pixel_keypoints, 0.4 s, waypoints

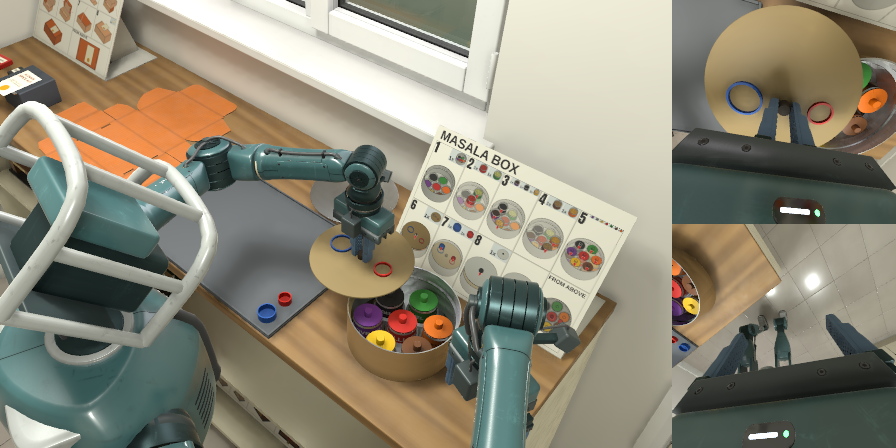R 184 240 831, 0 73 69, 43 62 -66, 110. L 50 54 1256, 0 73 69, 74 47 -49, 17. Base. Camera 1035, 0 -73 -69

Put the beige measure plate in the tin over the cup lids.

R658696500614720500673842500 L564513466563584471555577465
